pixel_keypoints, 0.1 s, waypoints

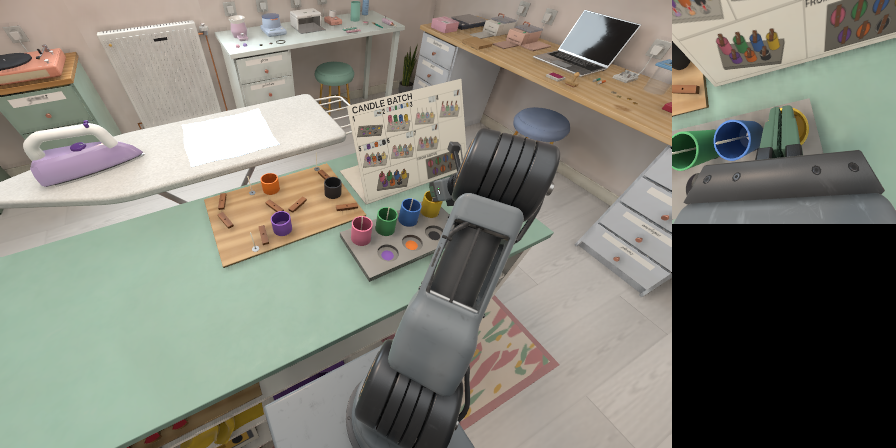R 284 -99 871, -26 -2 96, 93 -27 25, 2. Base. Head -26 48. Camera 687, 0 -67 -74

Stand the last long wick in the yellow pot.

R625442503591451499604446505 B500500500 E498499
